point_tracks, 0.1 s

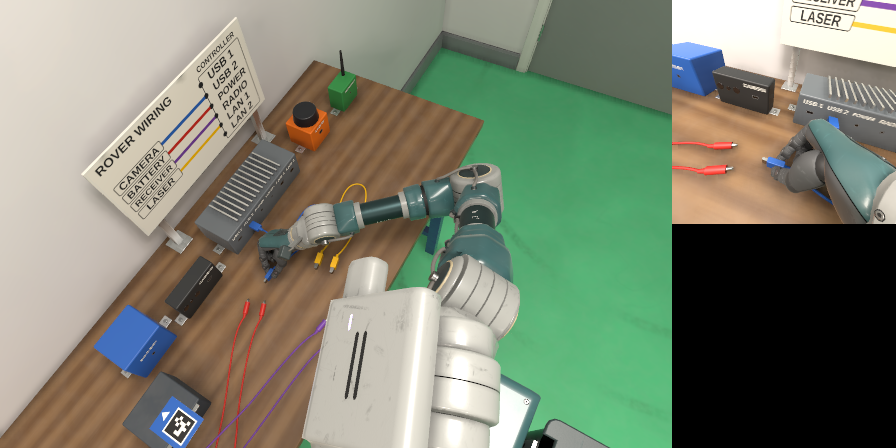R -158 112 1065, -17 78 61, -84 -44 32, 0, tips 17 35 125, 17 54 126, 7 43 70, -10 40 62, -21 39 56. Base. Camera 1804, -11 -47 -88
0: (274.1, 231.4, 0.992)
1: (273.2, 271.1, 1.062)
2: (266.7, 267.2, 1.068)
3: (0.017, 0.035, 0.125)
4: (0.017, 0.054, 0.126)
5: (0.007, 0.043, 0.070)
6: (-0.010, 0.040, 0.062)
7: (-0.021, 0.039, 0.056)
base: (0.000, 0.000, 0.000)

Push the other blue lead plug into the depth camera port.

0: (274.3, 231.9, 0.994)
1: (273.3, 271.3, 1.064)
2: (266.8, 267.5, 1.070)
3: (0.017, 0.052, 0.119)
4: (0.019, 0.039, 0.120)
5: (0.007, 0.043, 0.067)
6: (-0.010, 0.040, 0.059)
7: (-0.021, 0.040, 0.054)
